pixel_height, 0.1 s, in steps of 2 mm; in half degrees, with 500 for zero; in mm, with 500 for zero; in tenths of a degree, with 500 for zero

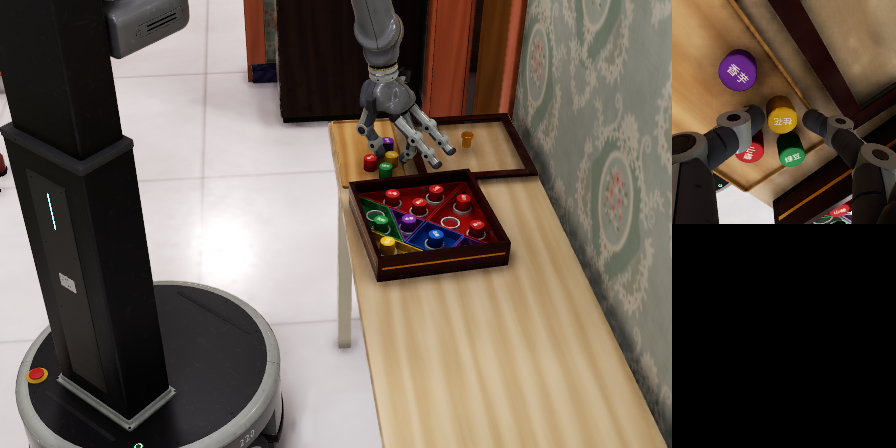R 121 1093 1711, 12 99 -8, 83 -15 -54, 35, tips 0 -30 176, 30 125 157, 0 28 178, -30 124 157. Base. Camera 1814, 0 60 80, 100 0 0

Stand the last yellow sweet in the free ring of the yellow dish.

R391151361500500500493t500505500i500500500m500496500r500500500 B500500500
